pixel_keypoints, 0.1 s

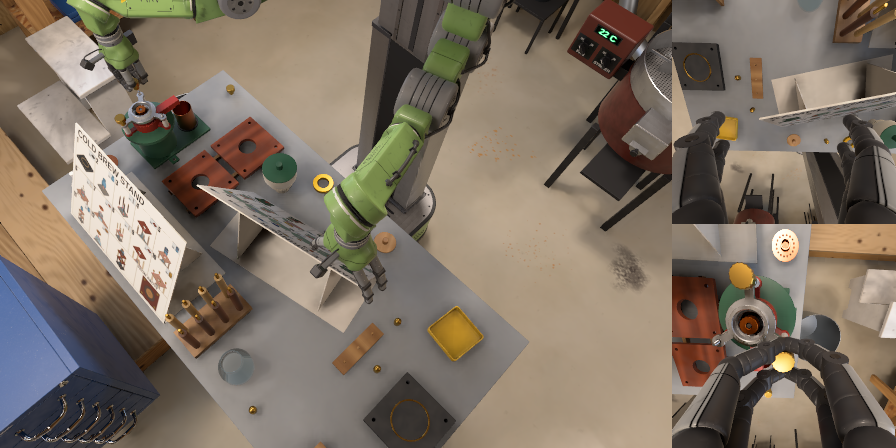R -524 -367 1247, -3 42 91, -75 -61 26, 0, tips 19 -3 145, 18 5 146, -18 4 146, -18 -5 146. L 23 80 931, -2 43 90, -70 -66 29, 126, tips 18 74 147, 18 -74 147, -18 -74 147, -18 74 147. Base. Camera 1188, 3 -43 -90

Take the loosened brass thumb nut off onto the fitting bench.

R280235500301290500296284500t500533475i500454458m500454457r500547457 L514523500 B500500500
